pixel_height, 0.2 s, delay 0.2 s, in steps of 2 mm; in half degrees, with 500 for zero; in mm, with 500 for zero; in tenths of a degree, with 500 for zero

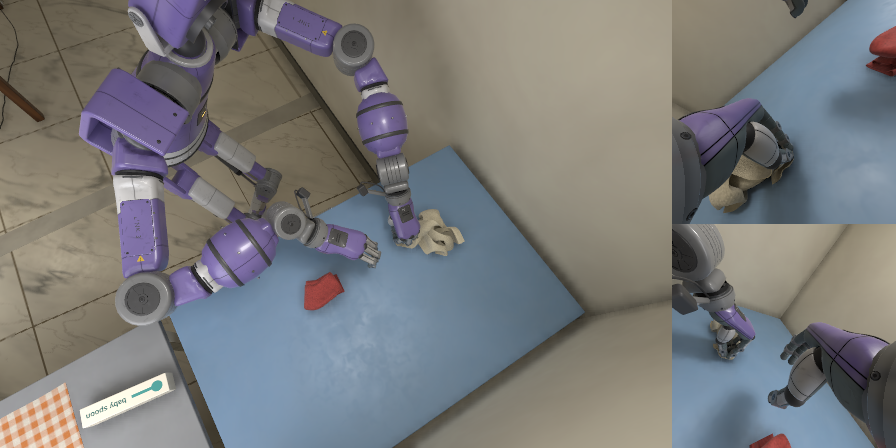R 60 862 263, 29 96 -6, 93 -29 -21, 54, tips 15 12 124, 21 81 125, 4 82 125, -12 82 122. L 177 985 343, 2 100 -4, -43 4 90, 0, tips 15 -39 124, 21 -48 124, 4 -50 124, -13 -47 121. Base. Camera 1785, 1 93 36, 100 -1 0

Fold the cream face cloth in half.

R357251462500500500501t500500500i500500500r500500500 L399220439493490495501t501488495i499505498m500502499r500500500 B500500500
